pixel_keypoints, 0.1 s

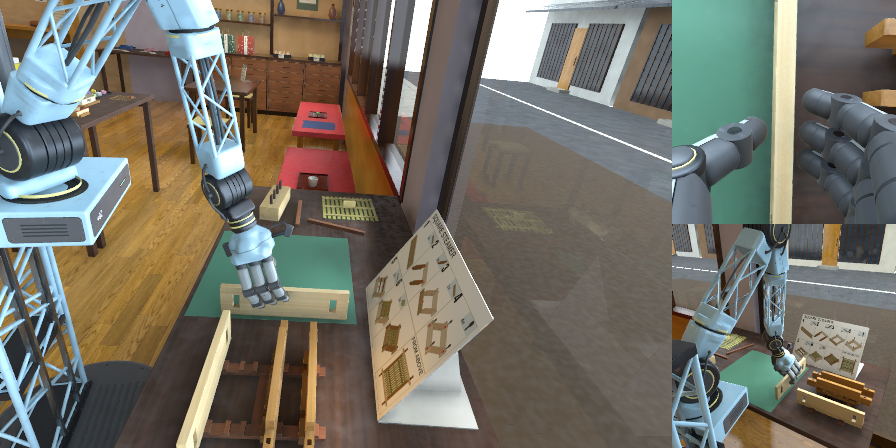R -153 162 966, 30 88 36, 1 38 -93, 27, tips 0 -27 176, 30 24 178, 0 24 178, -30 24 178. Camera 663, 9 -89 -45

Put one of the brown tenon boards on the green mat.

R418532498t500500500i500501500m500500500r500500500
